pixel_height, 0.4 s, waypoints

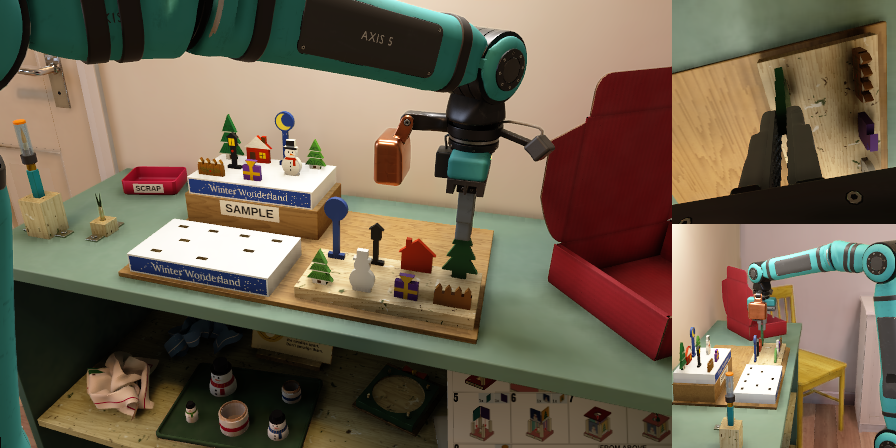R 176 348 681, 0 100 0, -32 0 -95, 7. Camera 454, 0 45 90, 100 1 0

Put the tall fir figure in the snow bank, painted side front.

R449181174500520500494
